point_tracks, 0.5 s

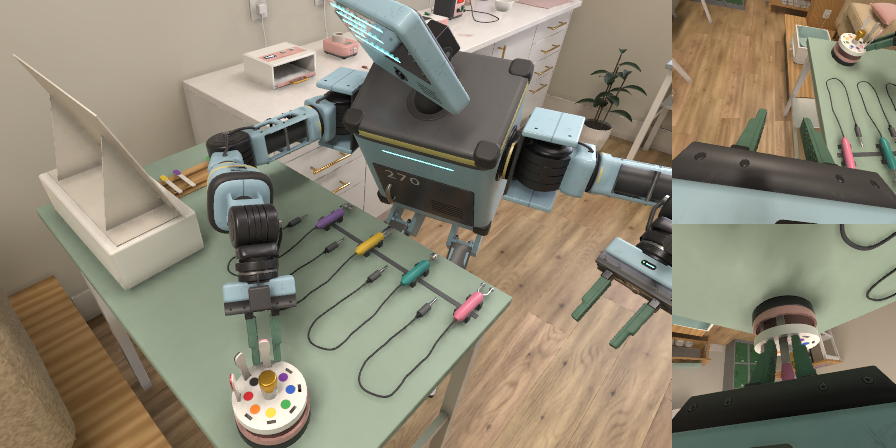R -111 210 698, 11 99 -4, 98 -10 15, 22. L 379 148 631, -63 78 8, -56 -52 64, 47. Base. Camera 685, 0 -77 -63
0: (257.9, 279.1, 0.702)
1: (252.3, 355.9, 0.694)
2: (278.7, 352.0, 0.701)
10: (654.1, 261.4, 0.621)
11: (575.8, 310.0, 0.652)
12: (620.1, 341.4, 0.609)
base: (0.000, 0.000, 0.000)

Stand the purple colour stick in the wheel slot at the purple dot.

0: (256.1, 259.0, 0.713)
1: (249.0, 334.5, 0.705)
2: (278.1, 330.5, 0.712)
